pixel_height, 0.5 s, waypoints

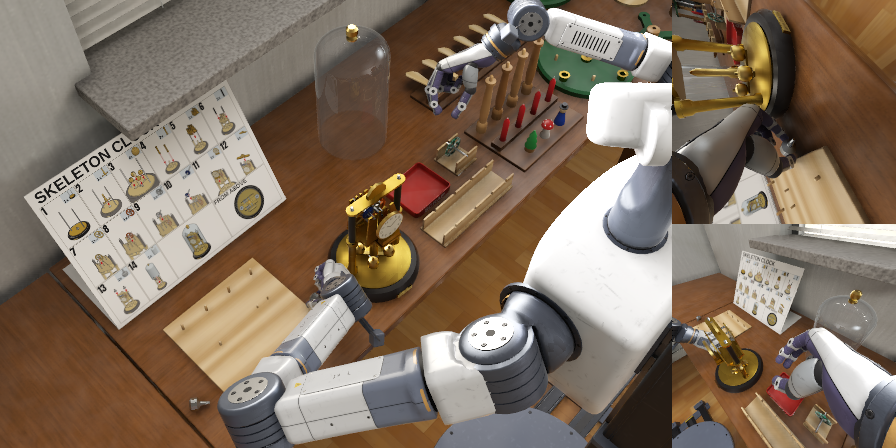R 193 1038 1023, -20 82 -54, -94 0 35, 19, tips 15 30 124, 24 64 126, 6 64 125, -10 40 66, -21 39 60. L -66 1305 761, -62 77 16, -49 -22 -84, 12, tips 14 -26 124, 15 -63 125, 6 -43 73, -10 -40 65, -21 -39 58. Base. Camera 1322, -2 81 59, 100 2 0

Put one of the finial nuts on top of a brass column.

R446109284500500500499t500500500m500500499r500500500l500500500 L316293033500500500488t502495499i501504499m500500494r500499495l501499495
